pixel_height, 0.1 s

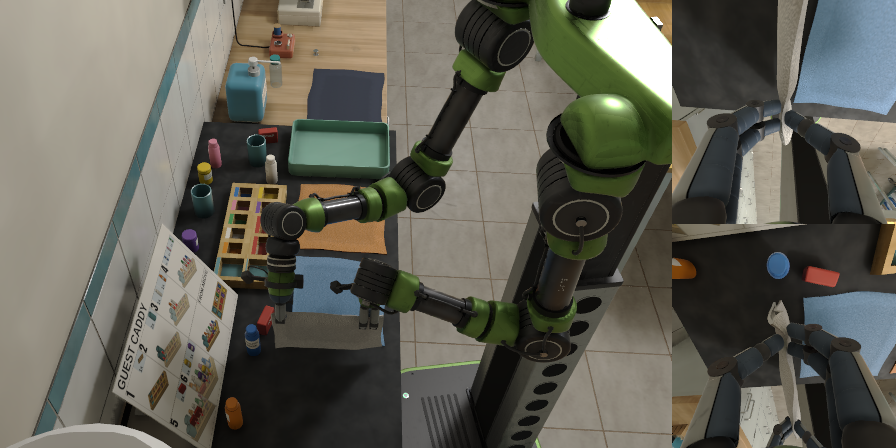R -91 1253 865, 0 100 0, 5 0 100, 1, tips 0 -8 142, 12 11 145, -12 9 145. L 97 1254 856, 0 100 0, 5 0 100, 0, tips 0 8 142, 12 -10 144, -12 -9 144. Base. Camera 1416, 2 74 67, 100 -2 0

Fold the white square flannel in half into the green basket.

R283307164500500500499t500522487i500479490m500481491 L367312163500500500499t500478487i500518491m500517491 B500500500
